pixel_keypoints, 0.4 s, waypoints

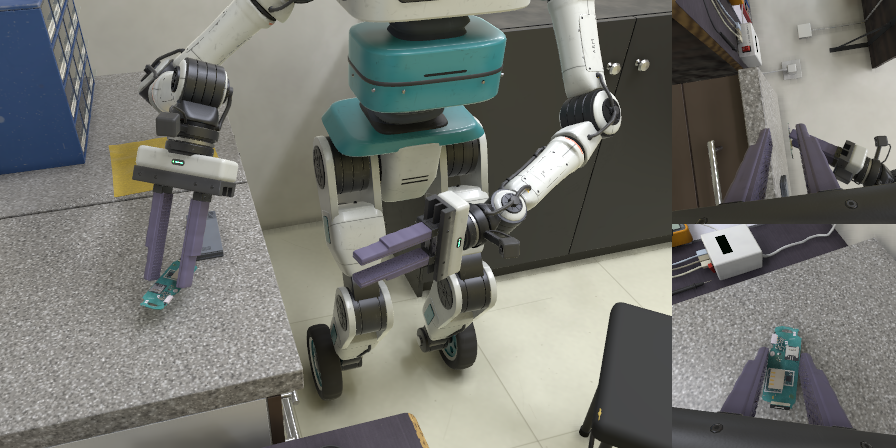R -226 69 807, -18 98 5, -95 -18 25, 38. L 39 61 840, -86 30 -40, -1 -81 -59, 30. Camera 581, -1 -81 -59

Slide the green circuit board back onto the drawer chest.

R341469515339603515308588518 L594523500527542500526583500
